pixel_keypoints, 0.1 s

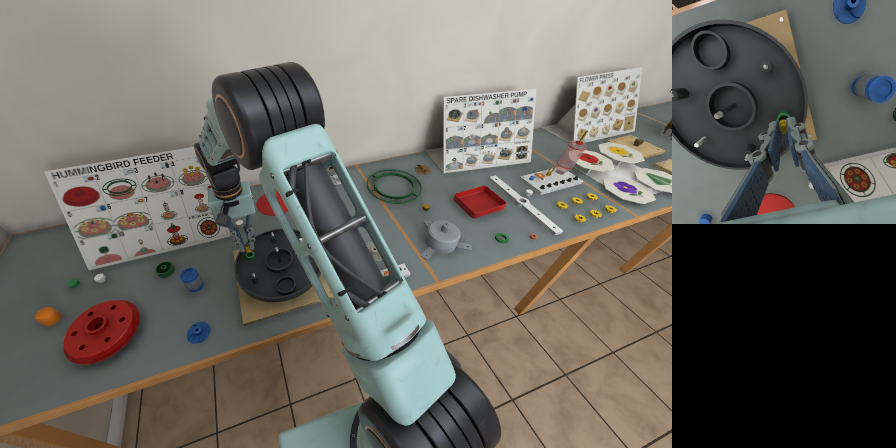R -249 53 801, 0 71 71, -95 23 -23, 11. Base. Camera 727, 0 -70 -71

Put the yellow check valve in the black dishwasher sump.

R400483507414529505407531508 B500500500
